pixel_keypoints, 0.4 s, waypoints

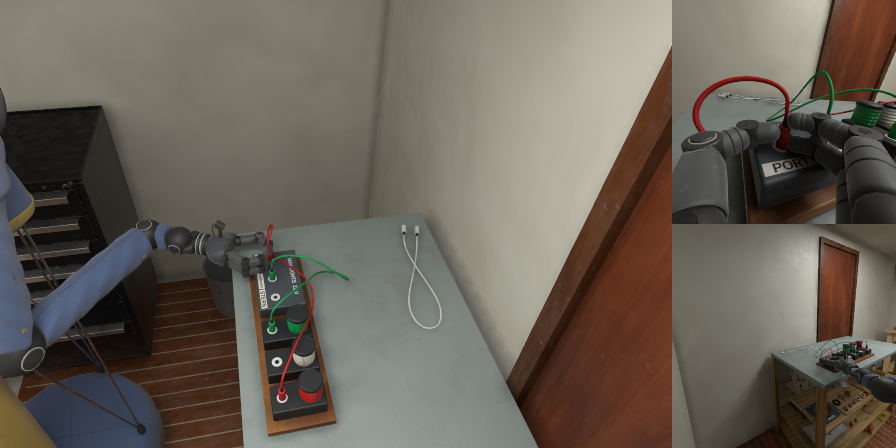R -179 86 1353, 98 15 -11, -18 59 -79, 7, tips 0 -16 158, 15 13 160, -15 15 160. Base. Camera 1056, 3 -74 -67

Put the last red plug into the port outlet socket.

R392536501436539505432553497t500493501i500508501m500507500 B500500500
